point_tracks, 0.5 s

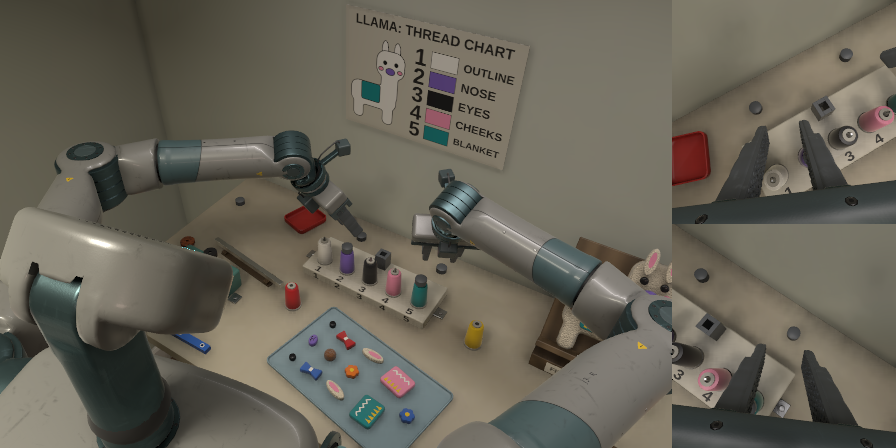R 211 62 1167, 6 34 94, 99 7 -9, 44. L 28 0 1223, 42 47 78, 57 53 -63, 38. Base. Camera 921, -1 -76 -65
0: (445.8, 234.5, 1.055)
1: (422.9, 252.2, 1.170)
2: (454.6, 254.7, 1.165)
10: (324.1, 194.2, 1.130)
11: (356.3, 230.2, 1.205)
12: (340.5, 215.8, 1.241)
base: (0.000, 0.000, 0.000)

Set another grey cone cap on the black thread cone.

0: (448.2, 233.6, 1.077)
1: (429.0, 249.7, 1.195)
2: (460.0, 254.5, 1.183)
10: (329.4, 190.8, 1.179)
11: (359.4, 222.1, 1.262)
12: (338.5, 209.5, 1.296)
